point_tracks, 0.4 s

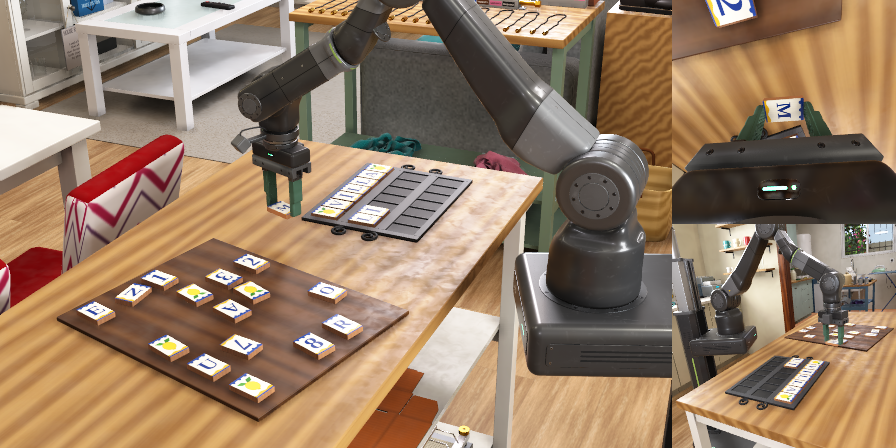R -98 -36 1854, 3 90 43, -71 -29 65, 55. Camera 834, -2 -90 -43
0: (279.4, 143.3, 1.803)
1: (296.3, 209.1, 1.830)
2: (269.4, 198.2, 1.878)

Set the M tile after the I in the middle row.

0: (324.3, 132.2, 1.848)
1: (338.9, 195.1, 1.882)
2: (313.8, 187.5, 1.917)
